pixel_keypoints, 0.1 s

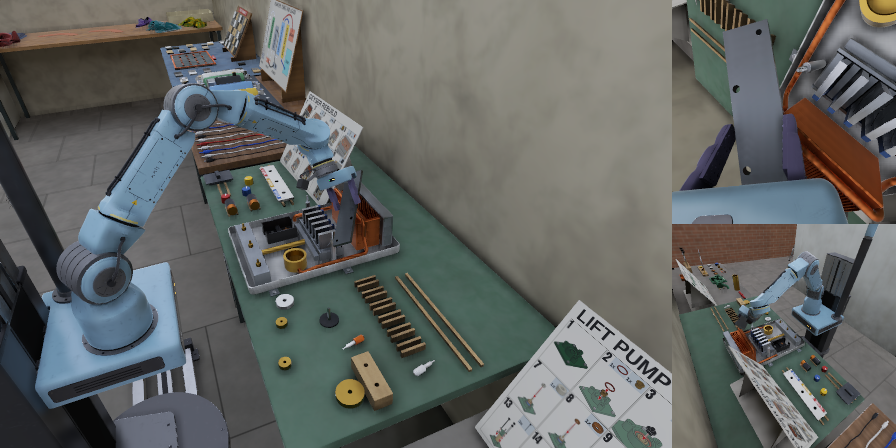R 6 -51 1157, 35 93 8, -78 24 59, 55. Base. Camera 772, -3 -82 -57

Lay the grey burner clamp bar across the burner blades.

R477406527502463532480474507
